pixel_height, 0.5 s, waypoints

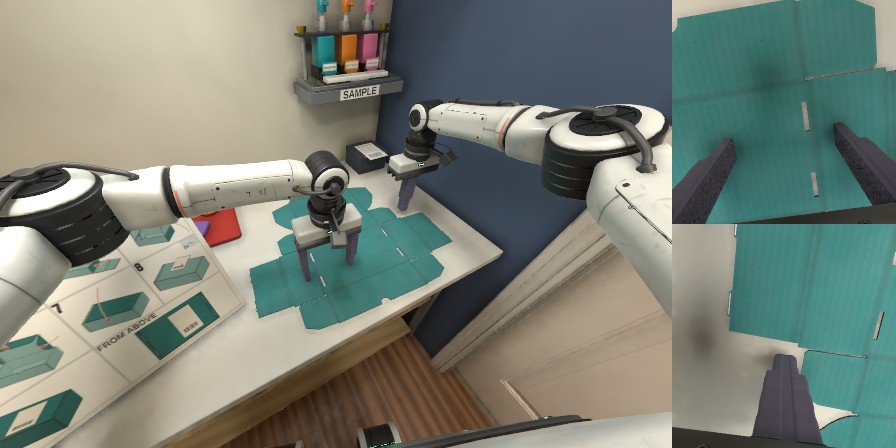R 202 436 522, 0 100 1, -92 0 -40, 0. L -17 453 312, 0 100 1, -92 0 -39, 99. Base. Head -9 45. Camera 468, 0 70 71, 100 0 0

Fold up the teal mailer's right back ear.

R396210010499500501500 L327272000499500499501 B500500500
